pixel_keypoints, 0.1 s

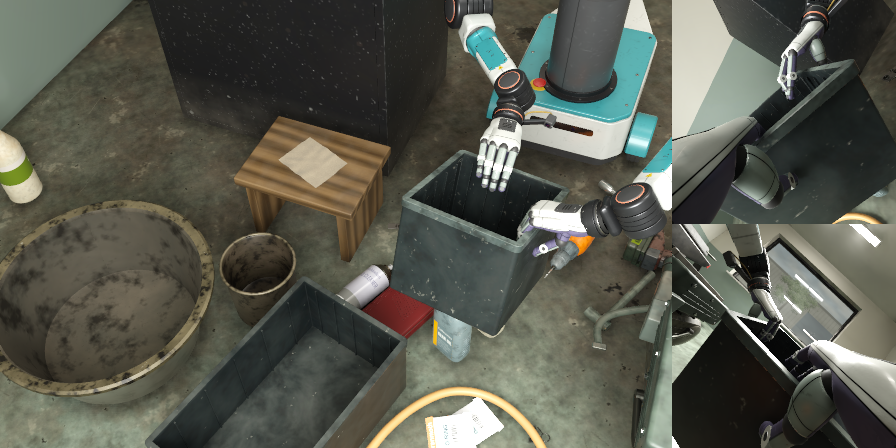R 326 -78 1545, -22 96 15, -21 10 -97, 77, tips 15 4 122, 21 103 119, 4 90 123, -12 90 120, -28 91 104. L 359 39 1422, -33 68 66, 75 61 -25, 1, tips 15 -34 122, 18 -51 120, 4 -49 121, -12 -50 119, -27 -63 107. Camera 1583, -7 -63 -77

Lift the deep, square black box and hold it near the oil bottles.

R684327480667411485665418489t500500500i500500500m500500500r500500500l500500500 L729460497696530498690523497t504458474i502514494m502513491r501505498l499502500
